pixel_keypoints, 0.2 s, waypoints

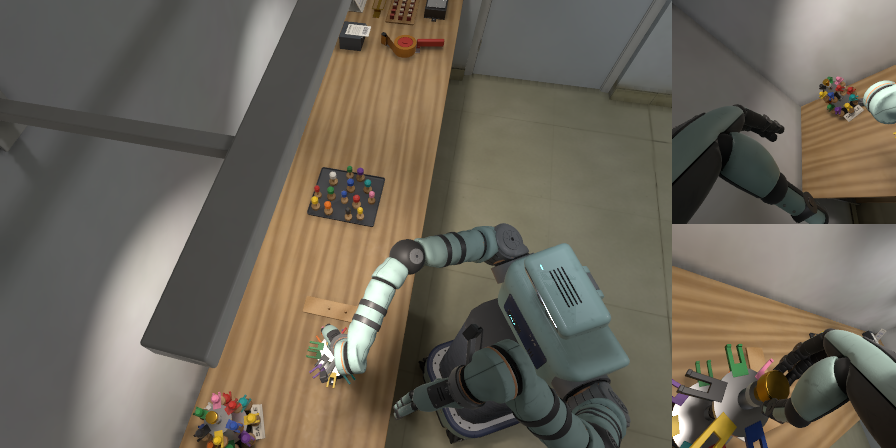R -11 333 1239, 6 49 87, -46 -76 46, 24, tips 9 20 104, 18 57 105, 3 55 105. L 159 318 797, 6 49 87, 95 -28 10, 81, tips 13 10 103, 18 -89 104, 3 -90 105. Base. Camera 1498, -6 -49 -87

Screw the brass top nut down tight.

R492657500499688498491663502t500499500i500501500m500501500 L595745500 B500500500
